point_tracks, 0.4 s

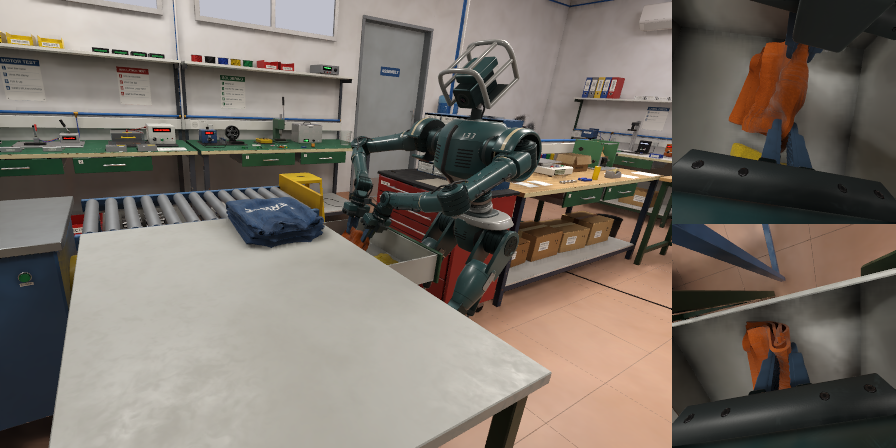R 64 28 1589, -23 94 26, 83 5 55, 13. L 119 61 1500, -41 73 55, 84 6 54, 9. Base. Camera 1274, 6 -94 -33
0: (356.8, 203.1, 1.557)
1: (346.7, 229.3, 1.580)
2: (353.0, 229.6, 1.598)
10: (378.1, 216.2, 1.435)
11: (367.0, 238.2, 1.508)
12: (361.4, 237.9, 1.492)
base: (0.000, 0.000, 0.000)

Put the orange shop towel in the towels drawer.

0: (357.1, 203.3, 1.559)
1: (347.4, 229.5, 1.582)
2: (352.4, 229.8, 1.597)
10: (378.4, 216.4, 1.437)
11: (366.8, 238.4, 1.509)
12: (361.8, 238.1, 1.495)
